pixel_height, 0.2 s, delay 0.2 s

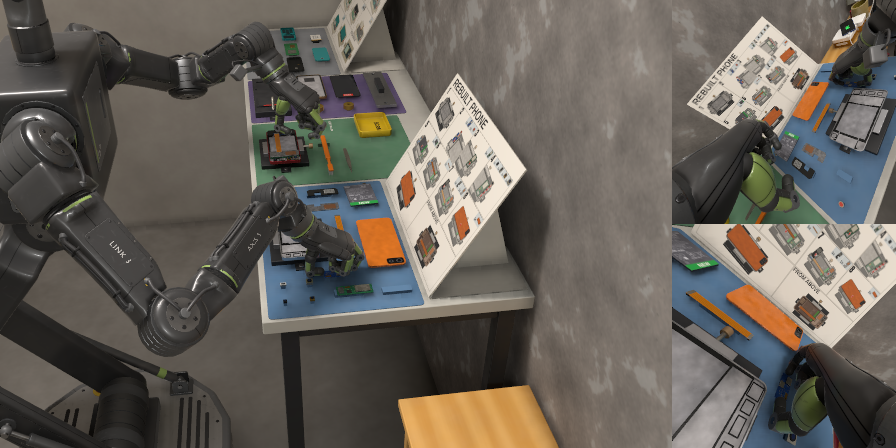R -11 870 1102, 1 100 0, 99 -1 16, 21, tips 17 21 106, 17 72 108, 6 43 66, -10 41 59, -21 41 53. L -83 715 1380, 0 100 0, -92 1 39, 25, tips 16 -19 106, 16 -75 107, 6 -44 74, -10 -40 66, -22 -39 60. Base. Camera 868, 0 56 83, 100 1 0

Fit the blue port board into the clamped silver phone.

R326244051500501500485t499503499i500496499m500501499r500502498l500501499 L298137153500500500499t500500500i500500500m500500499r500501499l500500500 B500500500
